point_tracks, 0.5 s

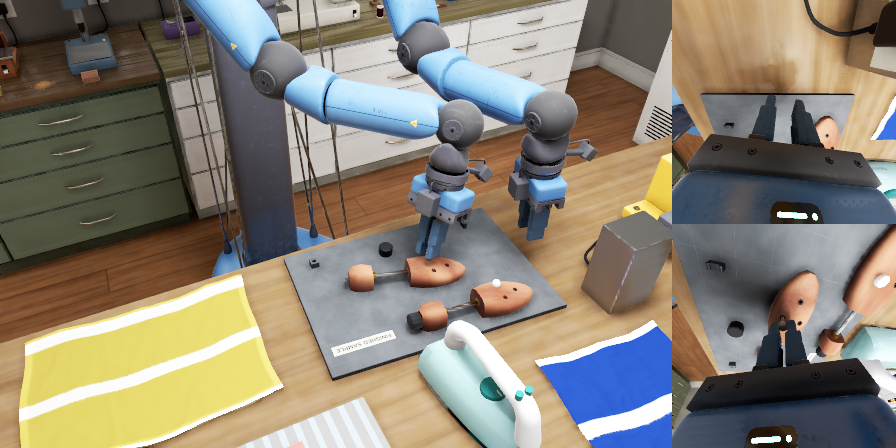R 159 41 980, -13 87 48, 69 43 -59, 11. L 344 5 1004, 9 76 64, 16 63 -76, 25. Base. Camera 733, -3 -76 -64
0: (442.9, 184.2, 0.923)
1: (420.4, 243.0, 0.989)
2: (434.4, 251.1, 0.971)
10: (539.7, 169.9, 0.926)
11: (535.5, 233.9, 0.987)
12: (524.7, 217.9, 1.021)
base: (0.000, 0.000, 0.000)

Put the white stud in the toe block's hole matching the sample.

0: (441.0, 198.9, 0.942)
1: (421.3, 256.9, 1.005)
2: (430.2, 262.2, 0.994)
10: (540.3, 170.8, 0.926)
11: (535.9, 234.6, 0.987)
12: (525.2, 218.6, 1.021)
